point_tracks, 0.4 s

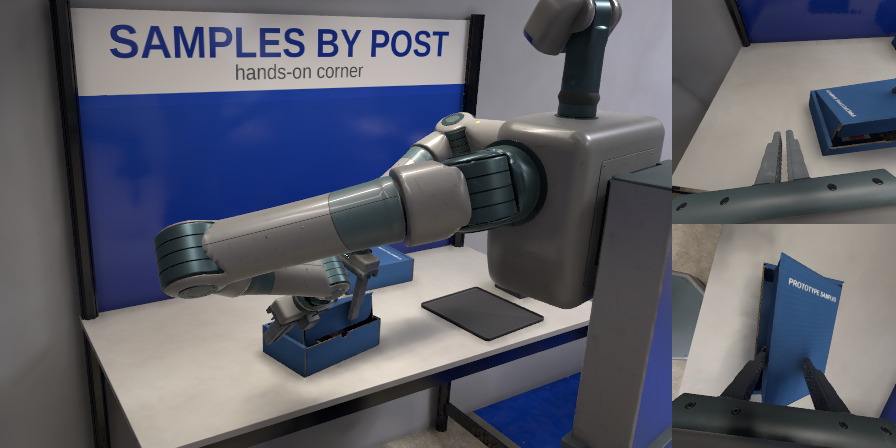R 17 203 1588, -17 88 45, -65 -44 62, 66. L -138 243 1396, -48 55 69, 73 -19 66, 9. Base. Camera 1589, 3 -95 -30
0: (351.0, 263.8, 1.534)
1: (353.6, 314.5, 1.561)
2: (330.8, 296.2, 1.615)
10: (295.4, 309.6, 1.314)
11: (276.5, 333.0, 1.406)
12: (266.0, 336.9, 1.387)
base: (0.000, 0.000, 0.000)

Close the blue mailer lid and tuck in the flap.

0: (354.8, 272.5, 1.533)
1: (359.0, 324.3, 1.555)
2: (333.5, 304.2, 1.615)
10: (270.3, 281.4, 1.333)
11: (264.0, 321.2, 1.406)
12: (253.0, 325.1, 1.387)
